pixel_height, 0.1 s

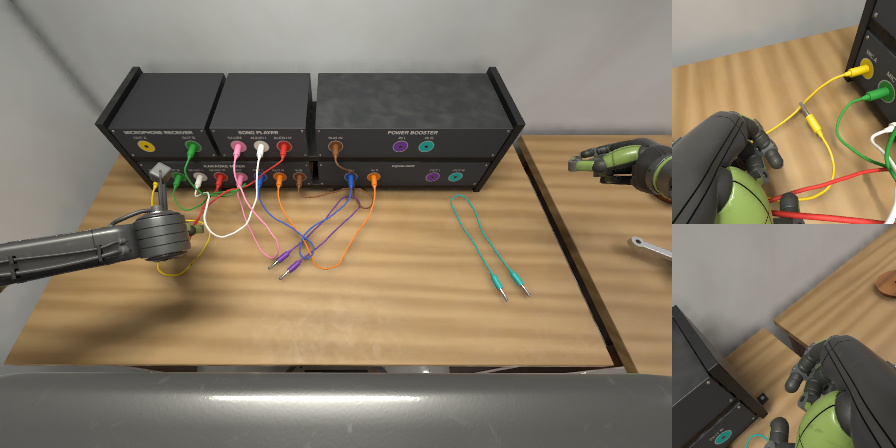R 430 377 371, -51 66 54, 81 18 55, 14, tips 17 26 106, 17 67 108, 6 43 74, -10 40 66, -22 39 59. L -329 542 317, 15 85 50, 98 -17 -1, 14, tips 18 -27 107, 17 -67 108, 6 -44 74, -10 -40 66, -21 -39 60. Base. Head 0 58. Camera 639, 0 85 53, 100 0 0

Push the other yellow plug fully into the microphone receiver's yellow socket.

R572158262500500500501t500500500i500500500m500500500r500500500l500501500 L186230097500500500503t493507508i499500500m500500500r500501499l500500500 B500500500
